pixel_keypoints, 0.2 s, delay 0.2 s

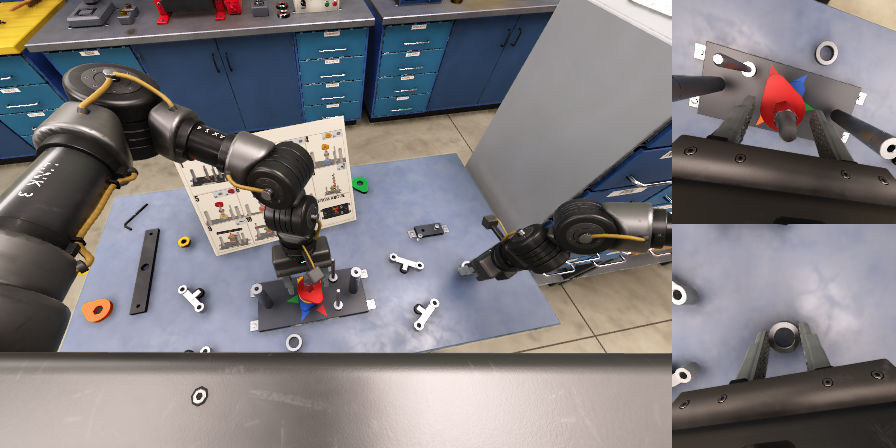R 357 114 693, -14 32 94, 85 -44 28, 37. L -63 136 587, 6 74 67, -97 19 -12, 68. Base. Head 0 57. Camera 1522, 0 -54 -84

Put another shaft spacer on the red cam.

R652518421612547431623532432 L440516480436583479472556501 B500500500
